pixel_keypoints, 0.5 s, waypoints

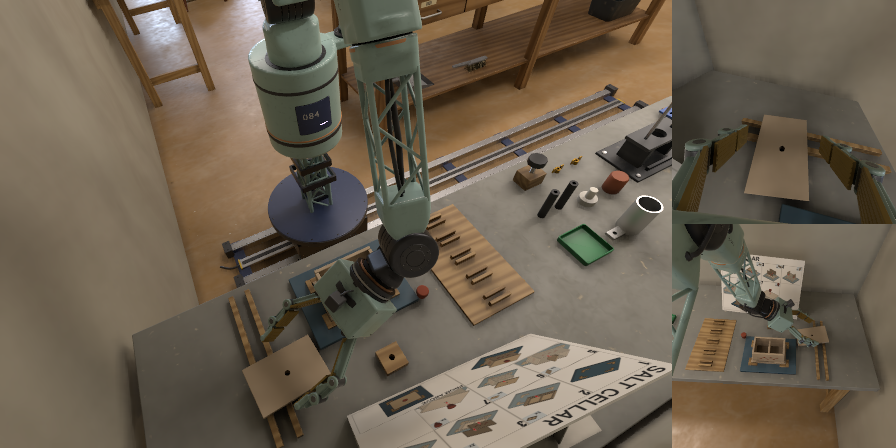R -96 279 699, -64 72 26, -53 -66 53, 134. Camera 1575, -7 -61 -79

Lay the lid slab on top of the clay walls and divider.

R490657522470768521435667519
